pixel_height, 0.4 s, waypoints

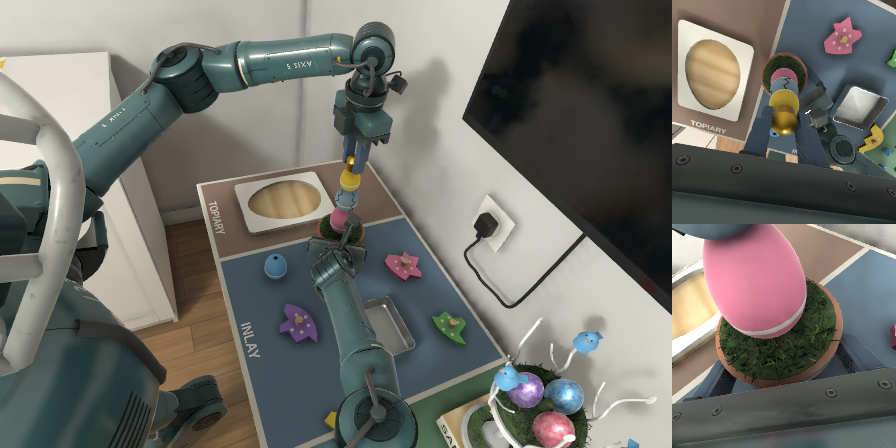R 81 661 552, 12 58 81, 99 0 -15, 94. L 82 433 562, 0 100 0, 49 0 -87, 26. Base. Camera 689, 8 73 68, 99 -11 0

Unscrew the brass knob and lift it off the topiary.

R338241028500499500490 L353161257500431500474 B500500500
